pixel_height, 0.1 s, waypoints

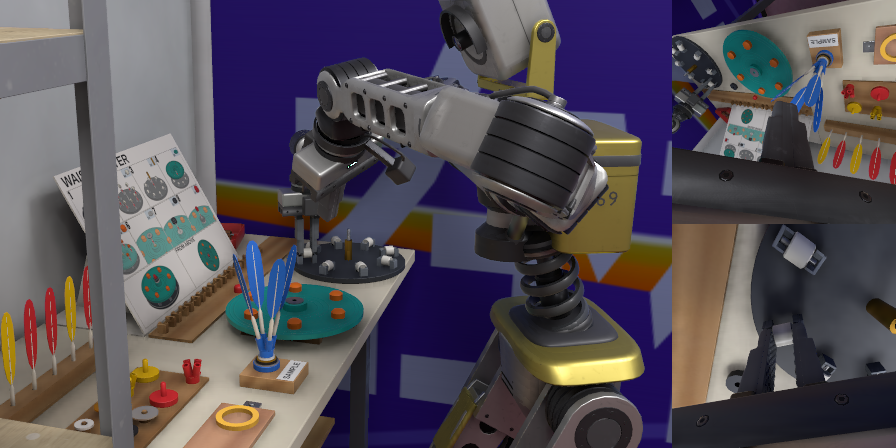R -55 534 1672, 0 100 0, 96 0 28, 17. L -8 291 1070, -12 82 56, -71 33 -63, 0. Base. Camera 582, 0 28 96, 100 -1 0

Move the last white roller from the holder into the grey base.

R306248041500501500510 L327208291499500500500 B500500500
